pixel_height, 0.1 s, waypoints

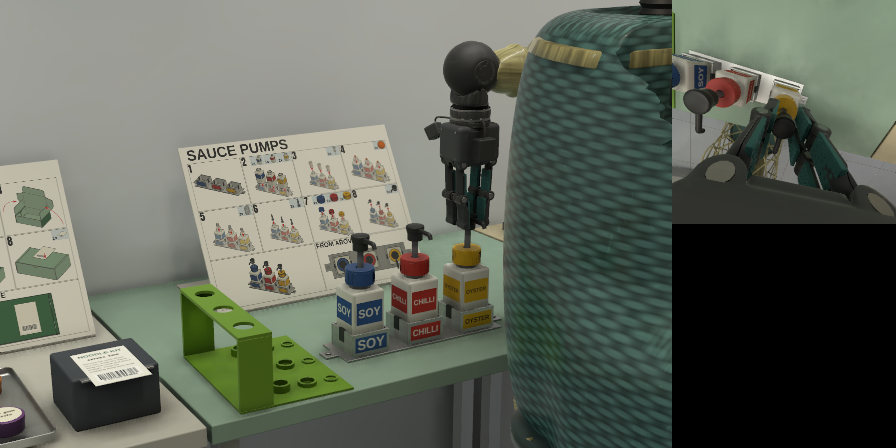R 206 469 1717, 0 100 1, 87 0 49, 25. Camera 660, 0 27 96, 100 1 0

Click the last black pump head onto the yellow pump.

R466217183500499500475
